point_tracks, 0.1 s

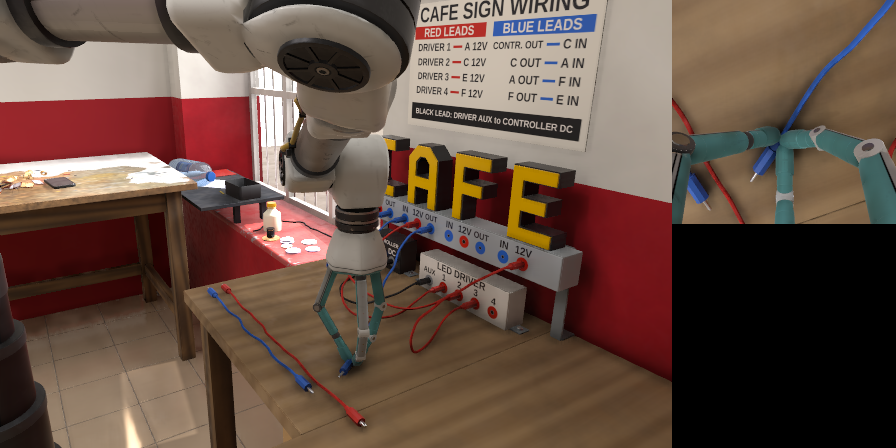R 28 198 773, 0 95 30, 93 11 -34, 0, tips 0 -10 198, 2 2 199, -6 4 197. Base. Camera 433, 0 -95 -30
0: (355.0, 281.6, 0.737)
1: (347.6, 354.3, 0.777)
2: (360.6, 357.0, 0.769)
3: (0.000, -0.010, 0.198)
4: (0.002, 0.002, 0.199)
5: (-0.006, 0.004, 0.197)
base: (0.000, 0.000, 0.000)

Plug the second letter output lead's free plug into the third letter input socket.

0: (355.3, 277.7, 0.736)
1: (346.7, 350.4, 0.776)
2: (362.0, 353.6, 0.768)
3: (0.000, 0.002, 0.194)
4: (-0.014, -0.008, 0.191)
5: (0.005, -0.003, 0.192)
